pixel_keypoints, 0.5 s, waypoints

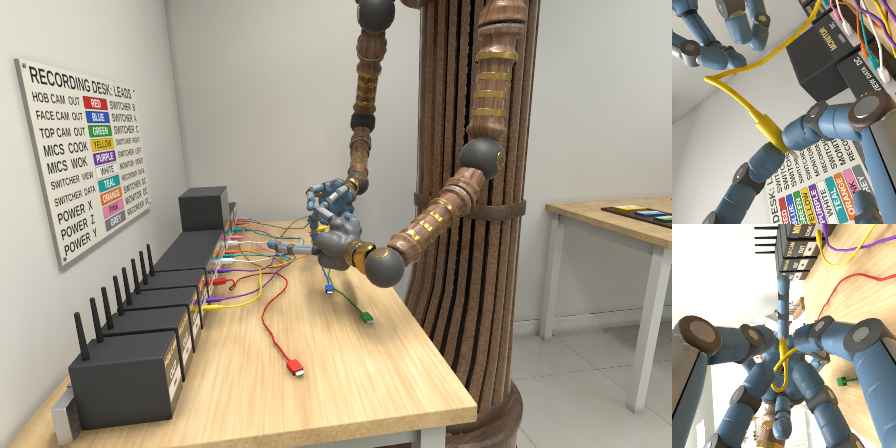R -52 -31 1146, -44 38 -81, 70 71 -5, 29, tips 0 -25 179, 24 0 179, 0 24 179, -25 0 179. L -60 16 1030, -56 -25 79, 11 92 37, 6, tips 0 12 162, 115 0 177, 0 -13 162, -115 0 177. Base. Camera 436, -3 -97 -25

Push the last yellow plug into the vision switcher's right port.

R486468485460478484474500484t500500500i502500500m500501500r499500500 L502528500477513499475503501t500496496i501500500m500508494r500500500 B500500500
